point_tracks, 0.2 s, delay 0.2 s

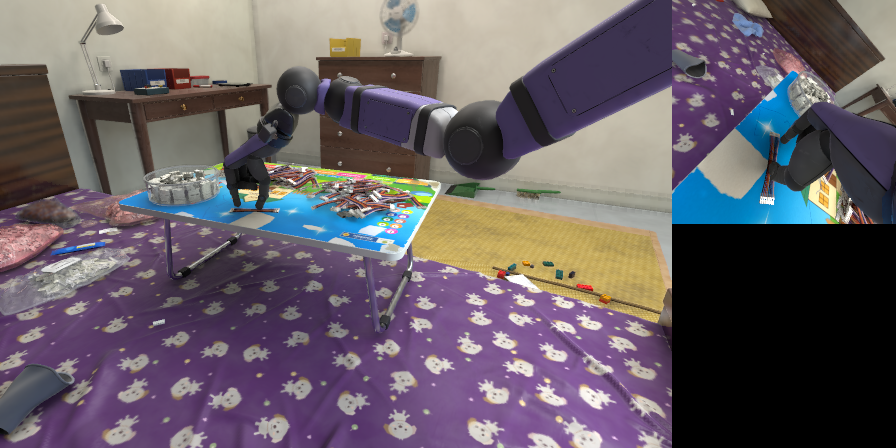R -171 -43 751, 1 92 40, -94 -13 32, 15, tips 14 24 122, 15 72 123, 6 36 87, -9 31 78, -18 32 71. Base. Camera 494, -1 -92 -40
0: (240.2, 138.4, 0.704)
1: (254.7, 201.6, 0.745)
2: (239.0, 199.6, 0.757)
3: (0.014, 0.024, 0.122)
4: (0.015, 0.072, 0.123)
5: (0.006, 0.036, 0.087)
6: (-0.009, 0.031, 0.078)
7: (-0.018, 0.032, 0.071)
base: (0.000, 0.000, 0.000)

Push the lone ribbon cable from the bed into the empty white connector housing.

0: (240.8, 140.8, 0.698)
1: (254.1, 205.3, 0.735)
2: (240.8, 201.5, 0.755)
3: (0.016, 0.022, 0.123)
6: (-0.009, 0.031, 0.079)
7: (-0.018, 0.033, 0.071)
